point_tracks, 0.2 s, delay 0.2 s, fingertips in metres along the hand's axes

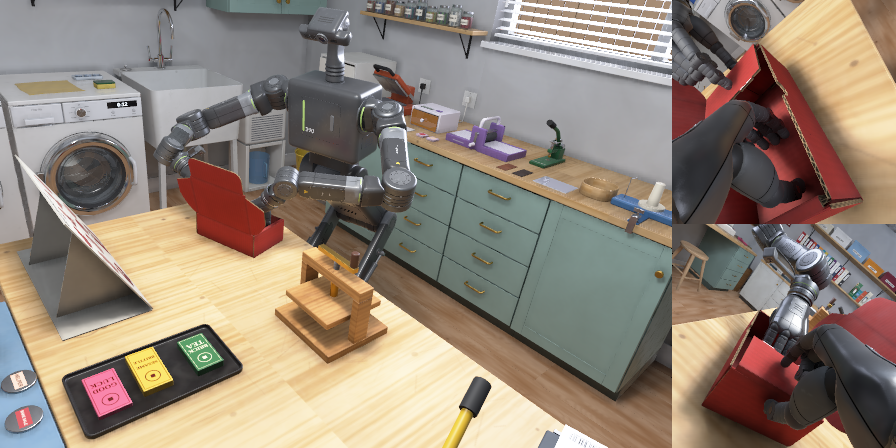R -356 -61 1501, 32 93 20, 79 -15 -59, 28, tips 15 17 124, 16 76 125, 7 44 75, -10 40 66, -22 39 60. L -245 30 1479, -15 92 37, 85 31 -42, 52, tips 15 -13 124, 21 -81 125, 4 -80 125, -13 -81 121, -28 -83 109. Base. Camera 1522, 10 -88 -46
0: (202.3, 165.0, 1.477)
1: (212.0, 204.1, 1.515)
2: (222.5, 201.3, 1.487)
3 thumb: (0.015, 0.017, 0.124)
4 index: (0.016, 0.076, 0.125)
5 middle: (0.007, 0.044, 0.075)
6 ring: (-0.010, 0.040, 0.066)
7 little: (-0.022, 0.039, 0.060)
10: (256.5, 195.4, 1.435)
11: (262.2, 237.2, 1.464)
12: (243.3, 229.4, 1.494)
13 thumb: (0.015, -0.013, 0.124)
14 index: (0.021, -0.081, 0.125)
15 middle: (0.004, -0.080, 0.125)
16 ring: (-0.013, -0.081, 0.121)
17 little: (-0.028, -0.083, 0.109)
base: (0.000, 0.000, 0.000)

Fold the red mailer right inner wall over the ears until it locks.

0: (212.2, 169.3, 1.461)
1: (212.5, 206.6, 1.517)
2: (224.3, 208.6, 1.493)
4 index: (0.015, 0.077, 0.125)
5 middle: (0.006, 0.044, 0.074)
7 little: (-0.021, 0.039, 0.060)
10: (255.9, 198.8, 1.442)
11: (263.3, 240.5, 1.468)
12: (243.2, 232.9, 1.502)
13 thumb: (0.015, -0.014, 0.124)
14 index: (0.022, -0.091, 0.126)
